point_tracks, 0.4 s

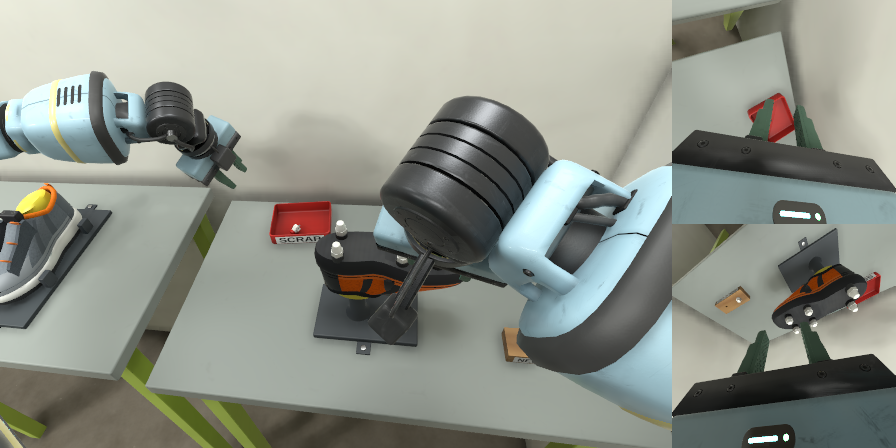R 111 40 419, 19 31 93, -92 -28 28, 45. L -203 -98 794, 24 33 91, 50 -85 18, 30. Base. Camera 638, -9 -69 -72
0: (448.1, 226.9, 0.308)
1: (470.8, 270.4, 0.410)
2: (409.8, 251.8, 0.429)
10: (200.9, 142.8, 0.684)
11: (240.4, 163.6, 0.798)
12: (226.9, 184.1, 0.789)
base: (0.000, 0.000, 0.000)

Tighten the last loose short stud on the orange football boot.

done
